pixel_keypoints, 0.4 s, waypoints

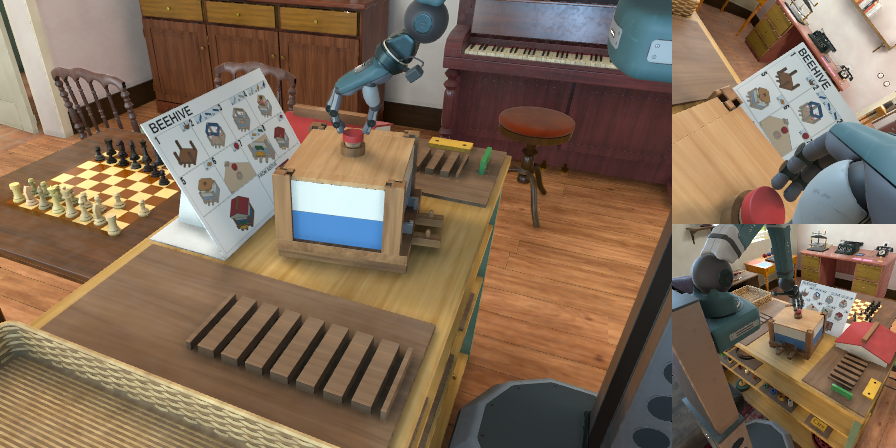R 34 -191 1013, -2 78 62, -99 -12 11, 34, tips 15 22 125, 22 71 126, 4 71 126. Base. Camera 611, 0 -85 -53

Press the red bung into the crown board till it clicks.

R519265500527356501506352499t500507500i500488500m500493500 B500500500
